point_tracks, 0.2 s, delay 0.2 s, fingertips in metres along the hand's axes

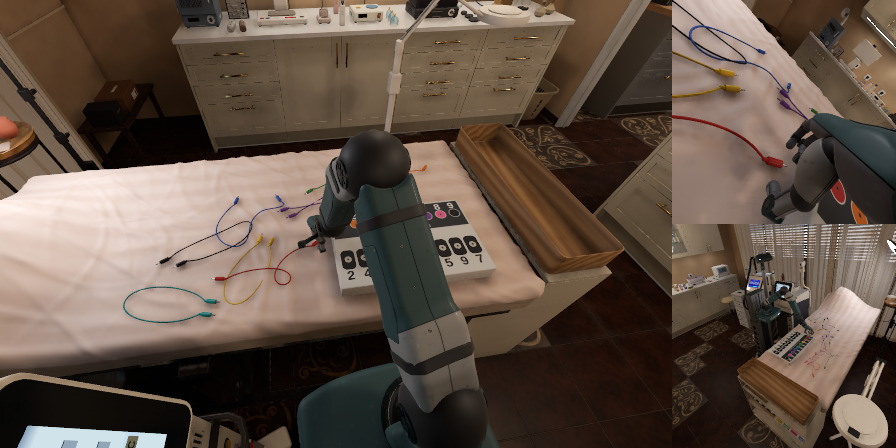R -63 57 974, 0 66 75, -34 -71 62, 35, tips 15 12 111, 15 81 112, 6 44 74. Base. Head -12 49. Camera 798, 0 -66 -75
0: (313.9, 215.6, 0.883)
1: (318.5, 246.4, 0.957)
2: (313.4, 234.0, 0.991)
3 thumb: (0.015, 0.012, 0.111)
4 index: (0.015, 0.081, 0.112)
5 middle: (0.006, 0.044, 0.074)
base: (0.000, 0.000, 0.000)
head: (-0.214, 0.854)

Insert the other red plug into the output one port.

0: (306.2, 209.9, 0.845)
1: (306.8, 243.3, 0.916)
2: (303.4, 230.2, 0.950)
3 thumb: (0.015, 0.013, 0.111)
